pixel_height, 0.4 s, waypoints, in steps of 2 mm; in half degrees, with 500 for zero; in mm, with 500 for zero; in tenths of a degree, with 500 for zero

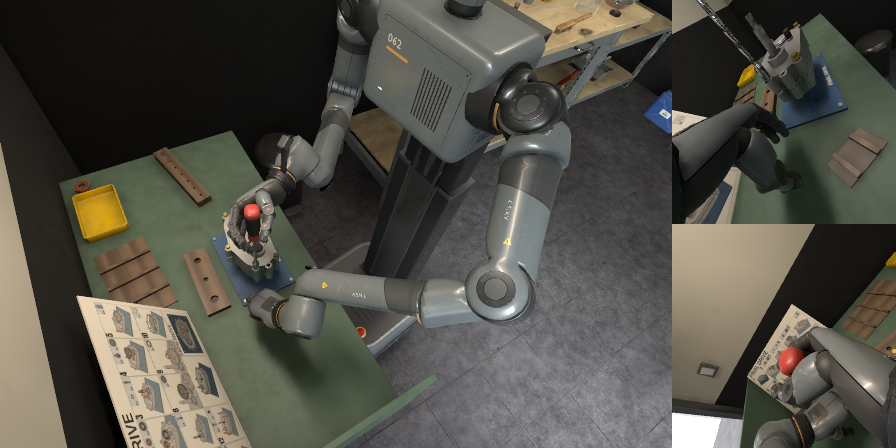R -91 663 417, 16 0 -99, -94 31 -15, 22, tips 17 27 124, 25 67 125, 6 65 124, -14 66 122. L -57 927 366, 0 100 0, 79 0 -62, 58, tips 16 -9 124, 27 -84 125, 6 -84 125, -13 -40 67. Base. Camera 1807, 8 82 57, 99 -10 0

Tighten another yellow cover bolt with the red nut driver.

R263234572497441504505t500497500i500503500m500504500r500503499 L271315440500500500499t500500500i501500500m500500500r500500500 B500500500
